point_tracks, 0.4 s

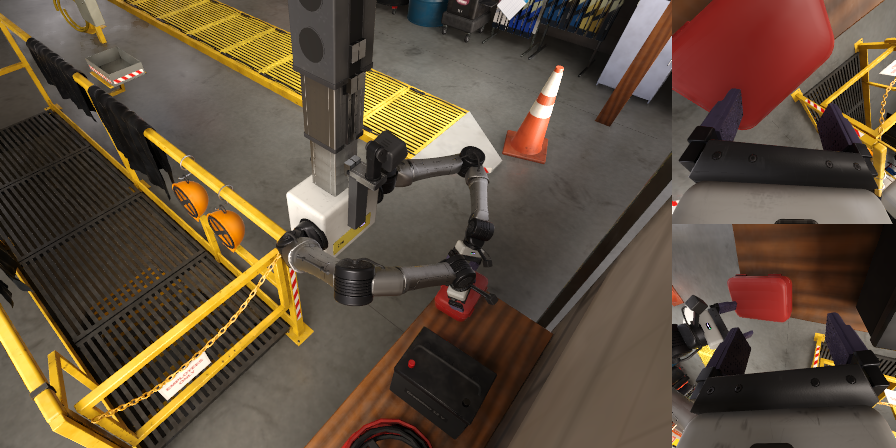R 404 220 1281, 34 49 80, -46 83 -31, 94. L 470 166 1537, -30 84 45, -94 -17 -30, 94. Base. Camera 1363, -1 -65 -76
0: (459.0, 277.7, 1.185)
1: (468.9, 276.6, 1.299)
2: (455.8, 308.3, 1.263)
10: (472.7, 240.5, 1.483)
11: (445.8, 264.5, 1.520)
12: (471.1, 268.5, 1.554)
base: (0.000, 0.000, 0.000)

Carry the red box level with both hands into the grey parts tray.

0: (457.0, 280.9, 1.251)
1: (466.6, 276.1, 1.366)
2: (452.1, 306.0, 1.342)
10: (478.8, 239.9, 1.489)
11: (454.5, 266.7, 1.509)
12: (474.5, 265.7, 1.571)
base: (0.000, 0.000, -0.001)
